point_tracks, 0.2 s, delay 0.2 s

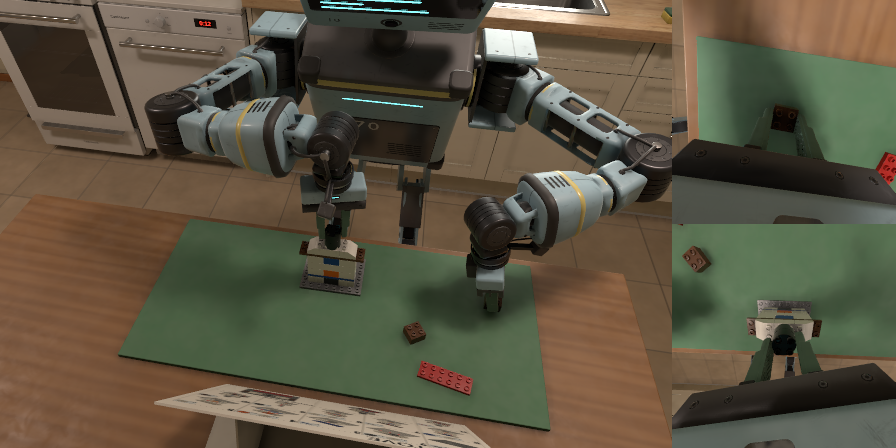R -6 12 927, -1 69 72, -99 7 -8, 31. L 314 148 986, 24 72 66, -26 70 -67, 31. Base. Camera 843, 1 -69 -72
0: (332.1, 181.2, 0.840)
1: (345.1, 228.4, 0.929)
2: (318.3, 230.2, 0.925)
10: (490.1, 256.7, 0.907)
11: (491.4, 307.2, 0.969)
12: (492.7, 287.0, 1.003)
base: (0.000, 0.000, 0.000)

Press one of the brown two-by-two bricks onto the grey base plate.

0: (332.3, 179.4, 0.838)
1: (349.5, 226.6, 0.927)
2: (314.3, 229.1, 0.921)
10: (469.4, 239.1, 0.914)
11: (469.6, 289.4, 0.977)
12: (474.9, 276.8, 0.999)
